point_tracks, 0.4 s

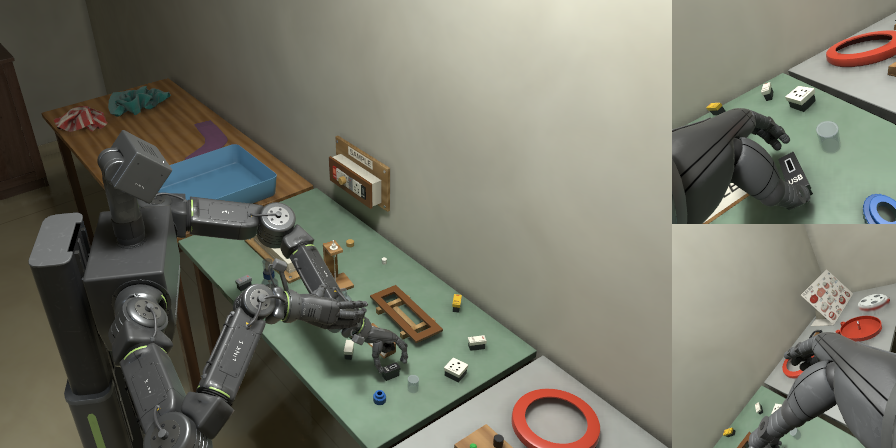R 14 151 1519, 50 -15 85, 83 35 -43, 81, tips 13 -10 103, 18 89 104, 3 90 105, -11 90 102, -24 88 86. L 141 353 1855, 26 93 27, -89 34 -31, 52, tips 13 -7 105, 20 -72 105, 5 -73 105, -8 -34 55, -18 -33 50. Base. Camera 1378, -4 -83 -56
0: (311.2, 310.8, 1.416)
1: (321.8, 286.6, 1.540)
2: (362.4, 305.9, 1.497)
3: (0.013, -0.010, 0.103)
4: (0.018, 0.089, 0.104)
5: (0.003, 0.090, 0.105)
6: (-0.011, 0.090, 0.102)
7: (-0.024, 0.088, 0.086)
10: (379.4, 320.5, 1.822)
11: (378.4, 368.4, 1.844)
12: (403.1, 357.0, 1.866)
13: (0.013, -0.007, 0.105)
14: (0.020, -0.072, 0.105)
15: (0.005, -0.073, 0.105)
16: (-0.008, -0.034, 0.055)
17: (-0.018, -0.033, 0.050)
base: (0.000, 0.000, 0.000)

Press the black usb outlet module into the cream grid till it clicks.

0: (311.2, 310.7, 1.416)
1: (321.7, 286.6, 1.540)
2: (362.4, 305.8, 1.497)
10: (379.2, 324.4, 1.829)
11: (380.1, 371.2, 1.853)
12: (400.9, 361.5, 1.872)
13: (0.013, -0.012, 0.105)
14: (0.020, -0.065, 0.105)
15: (0.005, -0.065, 0.105)
16: (-0.008, -0.034, 0.056)
17: (-0.018, -0.033, 0.051)
